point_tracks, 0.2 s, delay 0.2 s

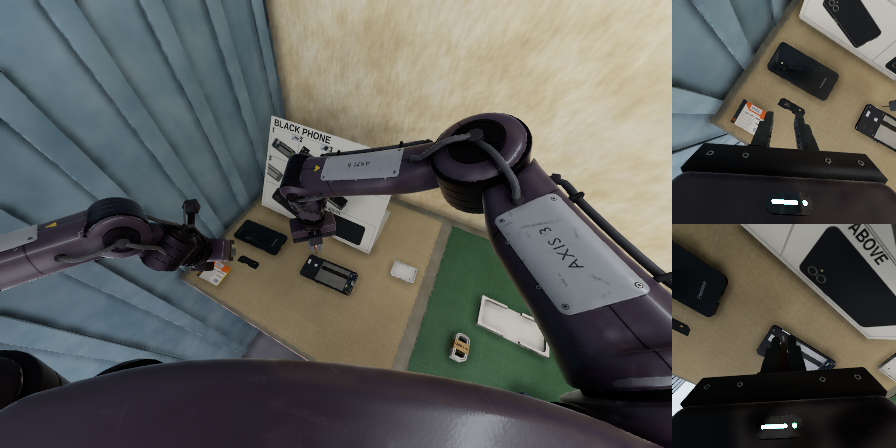R -59 64 688, 0 59 81, 97 -19 14, 10. L -287 71 616, 0 16 99, 100 0 0, 30. Base. Head 5 54. Camera 1512, 0 -58 -81
0: (311.3, 220.6, 0.591)
1: (309.4, 246.5, 0.686)
2: (319.8, 244.3, 0.691)
10: (196.9, 248.4, 0.497)
11: (233.0, 250.8, 0.616)
12: (213.7, 250.7, 0.616)
base: (0.000, 0.000, 0.000)
head: (0.089, 0.942)

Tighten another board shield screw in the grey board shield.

0: (309.0, 219.2, 0.594)
1: (311.0, 246.8, 0.686)
2: (314.6, 241.5, 0.696)
10: (197.0, 248.4, 0.497)
11: (233.1, 250.9, 0.616)
12: (213.8, 250.8, 0.616)
head: (0.091, 0.943)
